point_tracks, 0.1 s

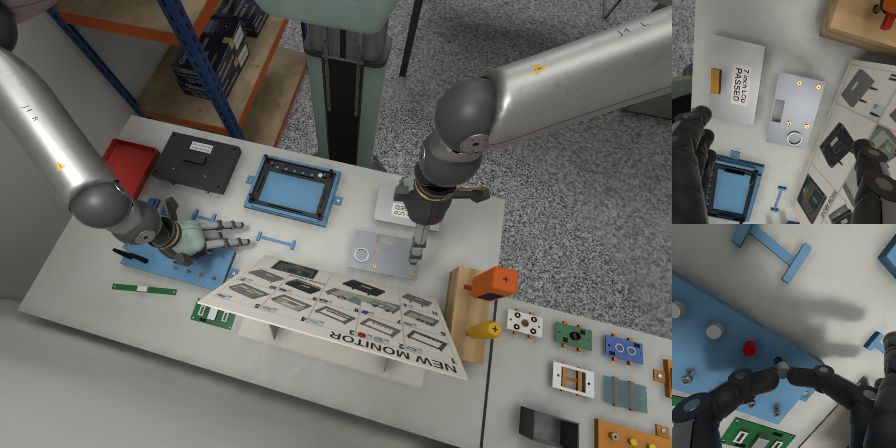R -302 64 783, 17 28 94, 90 -44 -2, 6, tips 0 -13 129, 23 92 138, 0 10 131, -23 92 138. L 152 -7 643, 3 34 94, -7 94 -34, 126, tips 0 76 145, 23 -74 147, 0 -74 147, -23 -74 147. Base. Camera 789, -2 -35 -94
0: (176.2, 237.7, 0.669)
1: (202.7, 252.4, 0.783)
2: (212.4, 247.5, 0.782)
3: (0.000, -0.013, 0.129)
4: (0.023, 0.092, 0.138)
5: (0.000, 0.010, 0.131)
6: (-0.023, 0.092, 0.138)
10: (427.7, 193.2, 0.530)
11: (413.4, 255.9, 0.618)
12: (413.0, 185.5, 0.667)
13: (0.000, 0.076, 0.145)
14: (0.023, -0.074, 0.147)
15: (0.000, -0.074, 0.147)
16: (-0.023, -0.074, 0.147)
base: (0.000, 0.000, 0.000)

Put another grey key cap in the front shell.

0: (180.2, 227.2, 0.653)
1: (207.9, 243.3, 0.767)
2: (215.7, 239.9, 0.766)
3: (0.000, -0.012, 0.127)
4: (0.023, 0.089, 0.139)
5: (0.000, 0.007, 0.128)
6: (-0.023, 0.089, 0.139)
10: (427.7, 192.8, 0.530)
11: (413.4, 255.7, 0.618)
12: (413.0, 185.3, 0.667)
